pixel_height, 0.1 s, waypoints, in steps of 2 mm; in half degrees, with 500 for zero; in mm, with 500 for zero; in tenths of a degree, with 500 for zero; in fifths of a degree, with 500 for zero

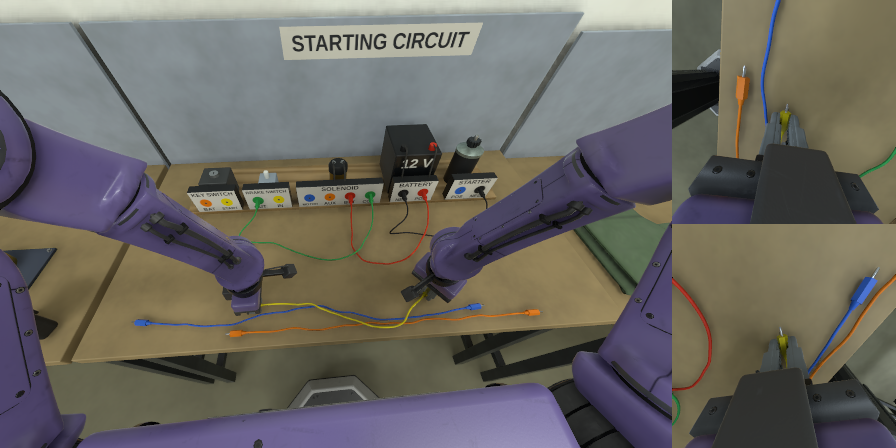R 226 589 239, 7 100 7, 68 0 -73, 13. L -193 589 205, -10 99 -1, -13 0 99, 13. Base. Head -5 53. Camera 1487, 0 80 61, 100 0 0

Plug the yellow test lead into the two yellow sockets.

R425287459500501500487 L253297459500501499487 B500500500 E499496
